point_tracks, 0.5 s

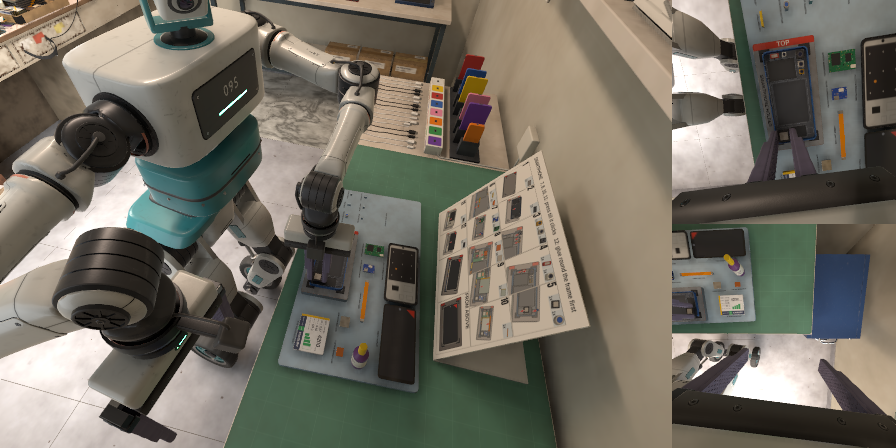R -185 206 454, -6 64 77, -35 70 -62, 128. L -41 113 759, -7 64 77, 98 17 -6, 21. Base. Camera 1505, 6 -64 -77
0: (169.7, 342.9, 0.362)
1: (227.7, 326.7, 0.500)
2: (160.5, 435.7, 0.409)
10: (318.3, 241.2, 0.667)
11: (325.8, 274.7, 0.758)
12: (307.9, 271.4, 0.760)
base: (0.000, 0.000, 0.000)

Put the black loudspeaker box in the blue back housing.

10: (318.5, 242.6, 0.671)
11: (325.5, 275.8, 0.761)
12: (308.9, 272.7, 0.764)
